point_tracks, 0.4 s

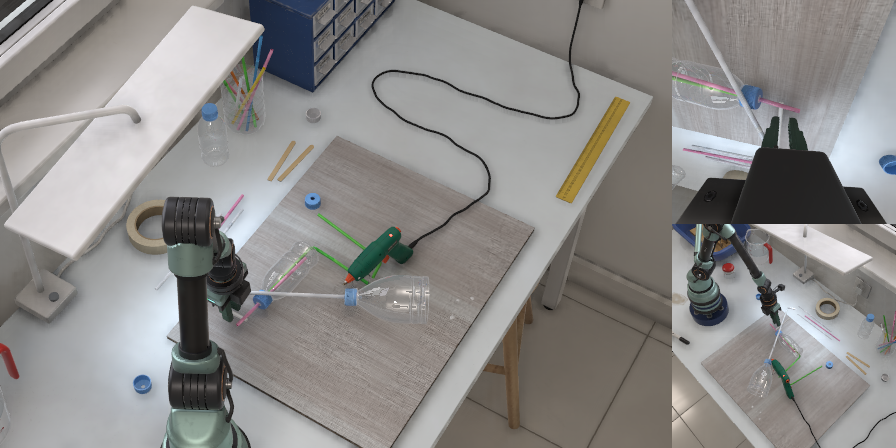R -182 151 1954, 1 46 89, -50 77 -39, 13. Camera 1673, 0 -62 -79
0: (223.8, 281.1, 1.847)
1: (235.5, 301.7, 1.960)
2: (225.3, 316.9, 1.947)

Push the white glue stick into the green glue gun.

0: (228.2, 282.7, 1.854)
1: (239.4, 303.1, 1.968)
2: (229.3, 318.2, 1.955)
